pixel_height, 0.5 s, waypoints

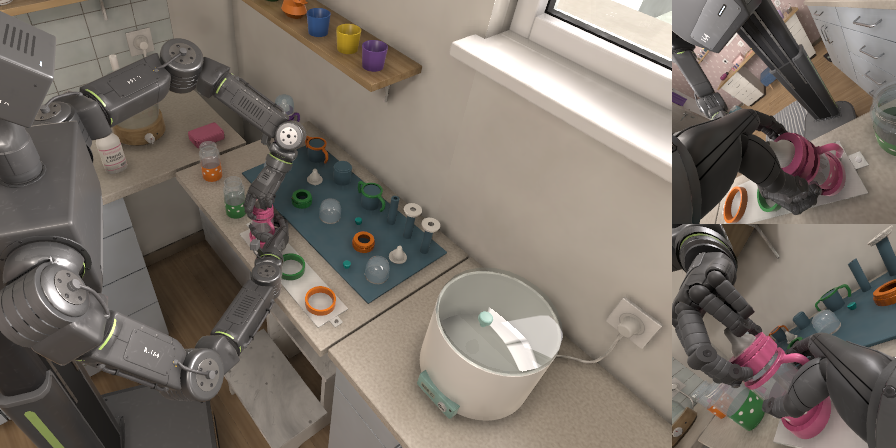R -139 956 921, -59 14 79, 80 0 60, 52, tips 13 8 104, 17 72 105, 3 73 105, -10 72 102, -23 69 92. L -141 906 924, 0 100 0, 63 0 78, 57, tips 13 -3 105, 20 -73 105, 5 -73 106, -9 -36 47, -18 -35 43. Base. Camera 1028, 4 72 69, 100 -5 0

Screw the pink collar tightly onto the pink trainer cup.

R262221072500500500485t501525495i500487499m500492499r500496500l500500500 L260206122501379500510t499504500i500494500m500494500r500502507l500501504 B500500500
